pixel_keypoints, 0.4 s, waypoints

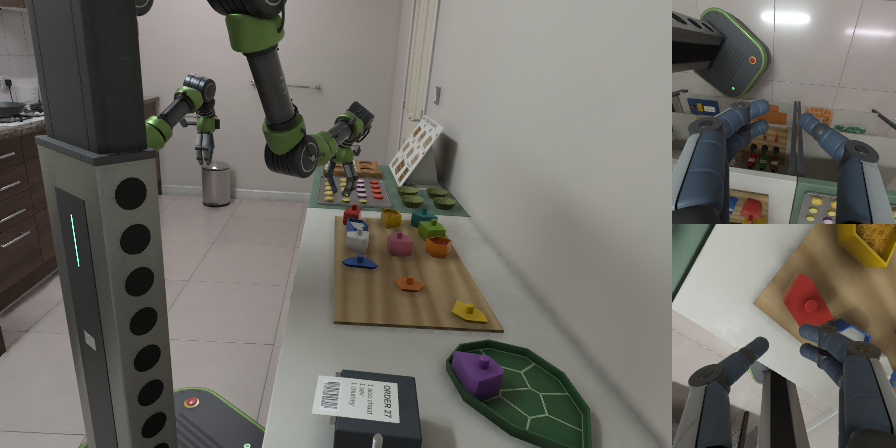R 15 -109 1438, 1 96 29, 74 18 -64, 31, tips 0 -25 146, 12 24 146, -12 24 146. L -427 -214 1498, -7 97 25, 2 -25 97, 31, tips 0 25 146, 12 -23 147, -12 -23 146. Base. Camera 1353, 6 -93 -35

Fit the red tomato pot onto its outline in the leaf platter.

R517395497510450499526453496t500500500i500500500m500500501 L371347500373401503369404497t500500500i500500500m500500500 B500500500
